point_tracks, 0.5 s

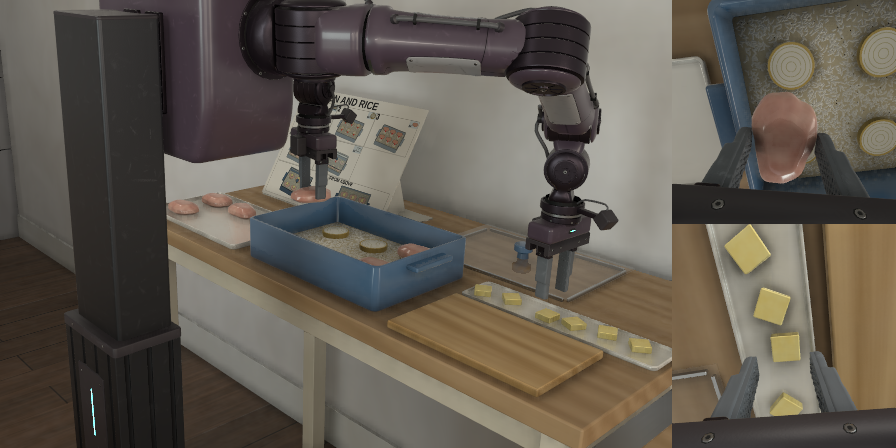R 363 106 1292, -2 95 32, -78 18 -60, 44. L -48 -71 1571, -2 95 31, 51 28 -81, 55. Base. Camera 560, 2 -95 -31
0: (559.6, 218.2, 1.254)
1: (562.8, 281.9, 1.311)
2: (539.4, 290.6, 1.272)
10: (312.4, 130.2, 1.533)
11: (320.7, 192.8, 1.540)
12: (303.0, 183.8, 1.601)
base: (0.000, 0.000, 0.000)

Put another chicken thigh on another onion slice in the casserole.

0: (559.3, 218.4, 1.254)
1: (562.5, 282.1, 1.311)
2: (539.1, 290.8, 1.272)
10: (350.8, 139.3, 1.505)
11: (346.4, 203.1, 1.509)
12: (351.9, 193.5, 1.575)
